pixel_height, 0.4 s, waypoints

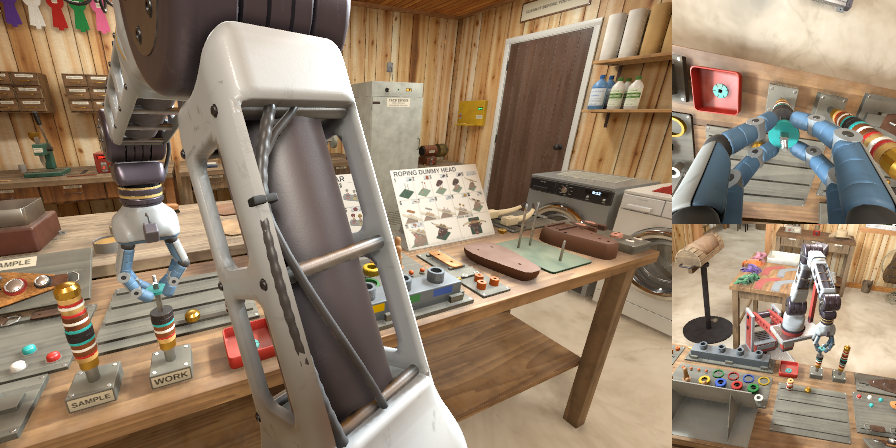R -311 284 492, -3 100 -2, -81 -4 -59, 12, tips 19 -14 146, 18 14 146, -18 14 146, -18 -14 146. Base. Camera 468, 0 33 95, 100 0 0

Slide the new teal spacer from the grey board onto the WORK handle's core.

R159303150500500500488t500506498i500492497m501493497r501508497 B500500500
